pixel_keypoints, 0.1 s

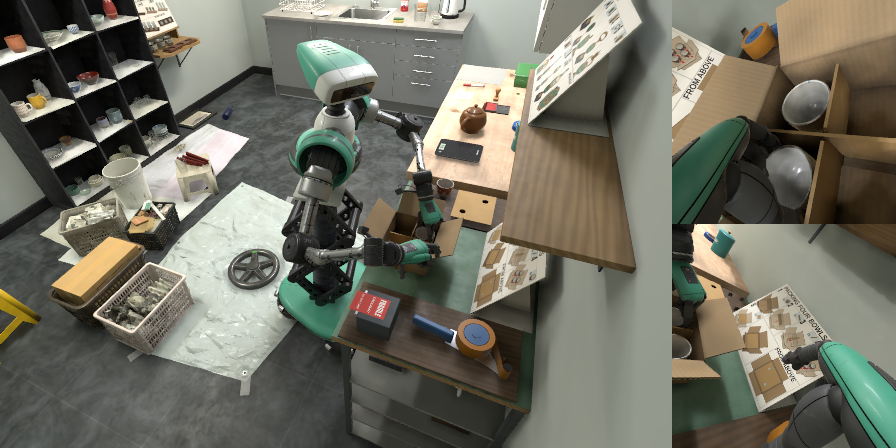R 243 118 1106, 36 59 72, 82 -57 6, 96, tips 15 -12 123, 24 105 125, 6 106 125, -10 40 66, -21 39 60. L 344 40 1464, 3 74 67, -28 -64 72, 46, tips 15 -5 125, 15 -87 126, 6 -45 63, -10 -43 56, -22 -42 51. Base. Camera 1930, -4 -74 -67

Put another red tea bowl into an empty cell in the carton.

R572526501565575501597542501t500500500i500500500m500500500r500500500l500500499 L591478501584507498591521504t500501500i500499500m500500500r500500500l500500500
